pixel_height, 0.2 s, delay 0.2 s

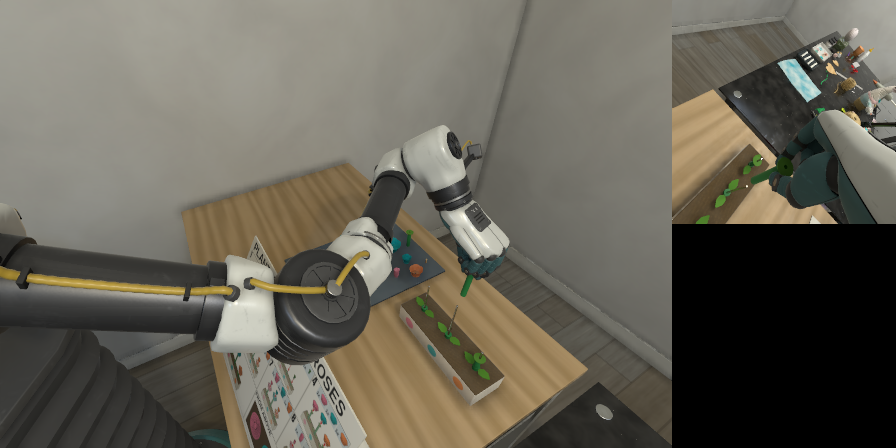R 221 432 383, 0 100 0, 67 0 -74, 0, tips 16 36 124, 16 57 125, 6 44 64, -10 42 57, -22 42 52. Base. Camera 697, -3 63 77, 100 5 0

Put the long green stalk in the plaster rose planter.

R467272257500503500501t501505499i501494498m500500500r500499501l500500500 B500500500
